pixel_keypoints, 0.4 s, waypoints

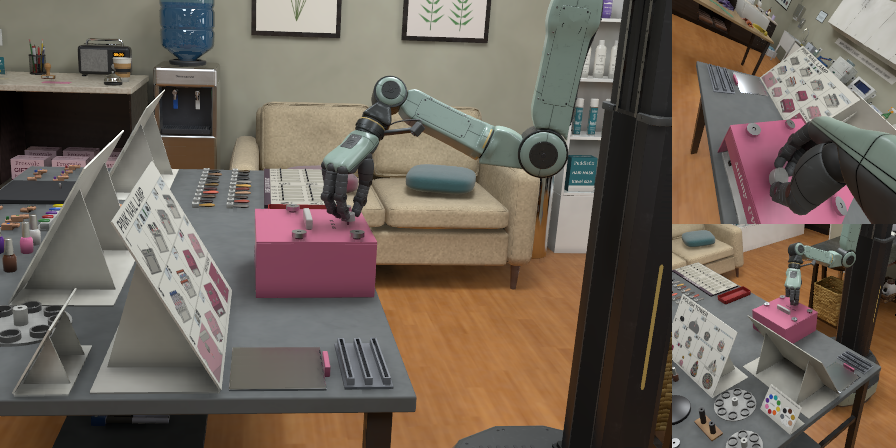R 27 -29 1675, -4 96 27, -74 16 -66, 19, tips 20 36 148, 31 75 149, 8 75 149, -13 52 67. Base. Camera 577, 4 -96 -27

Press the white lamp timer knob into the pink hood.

R513396500517479495506481504t500514496i499494498m500492497r500500500 B500500500
